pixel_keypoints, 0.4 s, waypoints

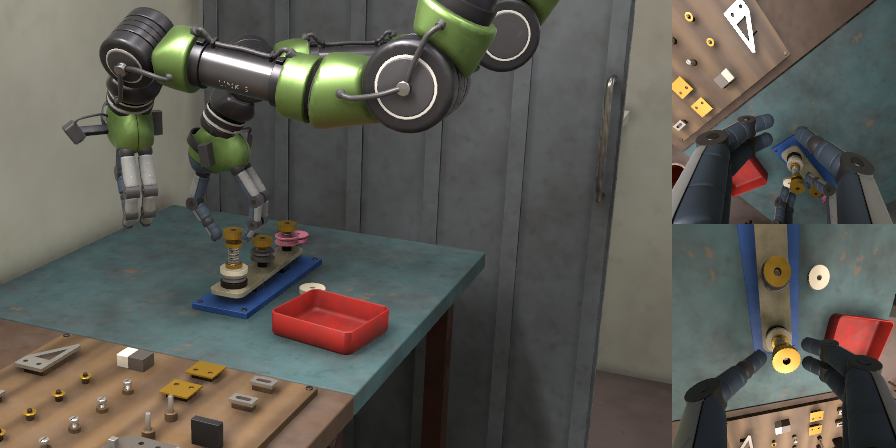R -149 7 1453, 15 96 24, 93 -5 -37, 38, tips 0 -28 145, 12 27 146, -12 27 146. L -268 -17 1335, -2 95 30, -42 -28 86, 23, tips 0 20 145, 12 -19 146, -12 -19 146. Base. Camera 560, 2 -95 -30

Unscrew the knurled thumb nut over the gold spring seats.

R396381510396501514399509487t500500500i500499500m500499500 L294346500294472501302487498t500501500i500500500m500500500 B500500500
